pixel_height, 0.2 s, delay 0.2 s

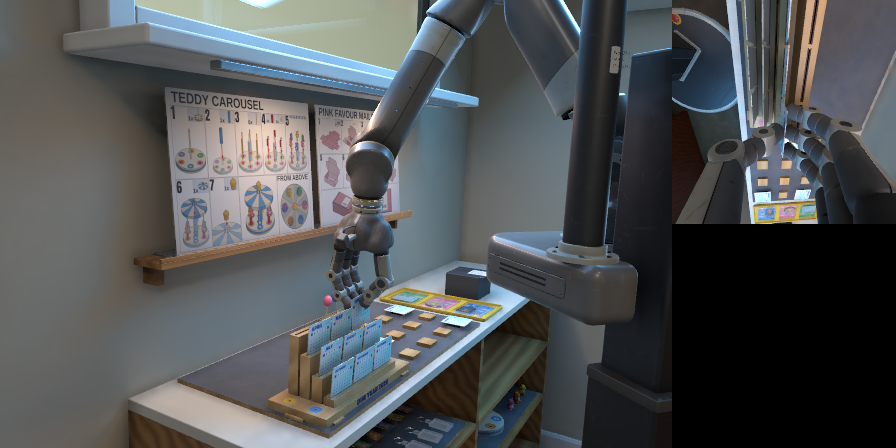R 58 306 1102, -3 99 12, -84 -9 53, 0, tips 0 -12 175, 30 10 178, 0 9 178, -30 8 178. Base. Camera 478, 0 14 99, 100 -3 0

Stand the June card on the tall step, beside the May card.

R359298167502500497500t500507497i500497499m500497499r500497499 B500500500
